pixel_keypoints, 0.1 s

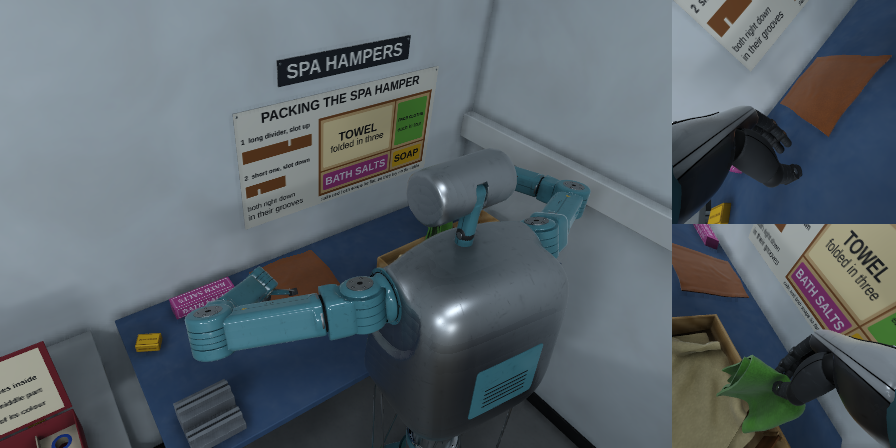R 357 -50 1728, -2 80 60, -83 -34 43, 6, tips 12 38 123, 21 57 125, 5 59 125. L -214 246 1459, -2 80 59, 32 57 -76, 30, tips 15 -24 125, 21 -69 125, 4 -70 125. Base. Camera 1200, 2 -80 -60

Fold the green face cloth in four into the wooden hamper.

R622425518618470518614467516t505511496i499492497m500495498 L423579500t500500499i500500500m500500500 B500500500
